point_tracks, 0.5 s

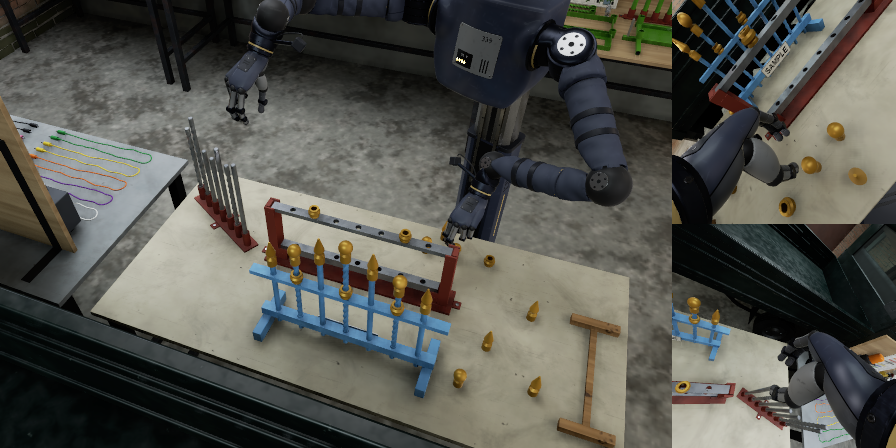R -197 -261 1329, 1 70 71, -68 53 -51, 40, tips 15 20 125, 24 74 126, 6 74 125, -10 40 66, -21 39 59. L 333 33 1566, 1 70 72, 65 -55 52, 44, tips 15 -17 124, 23 -77 126, 7 -76 126, -10 -41 66, -21 -39 60. Base. Camera 1252, -1 -70 -71
0: (244.6, 66.0, 1.244)
1: (260.6, 106.5, 1.345)
2: (241.4, 117.4, 1.314)
3: (0.015, 0.020, 0.125)
4: (0.024, 0.074, 0.126)
5: (0.006, 0.074, 0.125)
6: (-0.010, 0.040, 0.066)
7: (-0.021, 0.039, 0.059)
10: (461.5, 203.7, 1.480)
11: (461.3, 228.7, 1.583)
12: (448.7, 241.5, 1.550)
13: (0.015, -0.017, 0.124)
14: (0.023, -0.077, 0.126)
15: (0.007, -0.076, 0.126)
16: (-0.010, -0.041, 0.066)
17: (-0.021, -0.039, 0.060)
base: (0.000, 0.000, 0.000)

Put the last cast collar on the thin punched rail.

0: (244.6, 66.0, 1.244)
1: (260.6, 106.5, 1.345)
2: (241.3, 117.5, 1.314)
3: (0.015, 0.019, 0.125)
5: (0.006, 0.075, 0.125)
10: (496.4, 219.4, 1.511)
11: (492.9, 242.5, 1.615)
12: (483.1, 256.3, 1.579)
17: (-0.021, -0.039, 0.059)
